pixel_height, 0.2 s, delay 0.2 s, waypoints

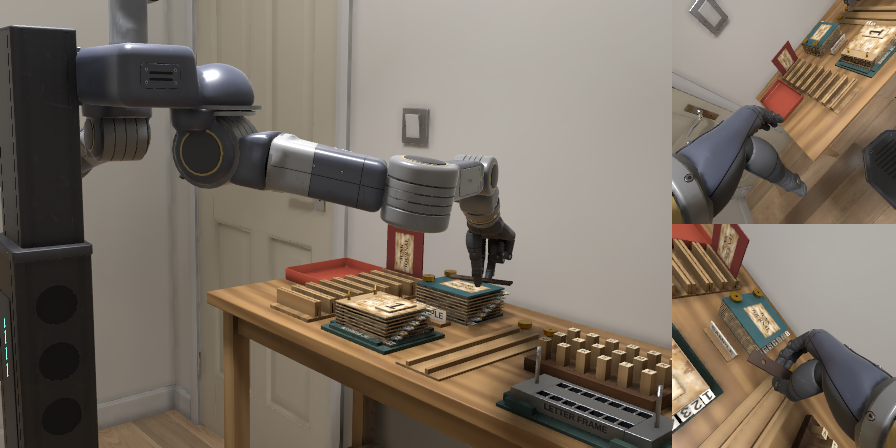R 278 336 1341, 2 100 2, 47 -3 88, 17, tips 16 30 124, 24 62 125, 6 63 125, -10 40 57, -22 41 52. L -266 184 1585, -10 99 -7, -92 -12 -37, 96, tips 15 12 123, 21 -106 124, 4 -106 125, -13 -107 122, -28 -104 102. Base. Camera 443, 0 18 98, 100 -2 0

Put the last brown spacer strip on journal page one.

R456275106500472501486t501512496i499493498m499495498r500500500l500500500 L210175259501500500500 B499500500
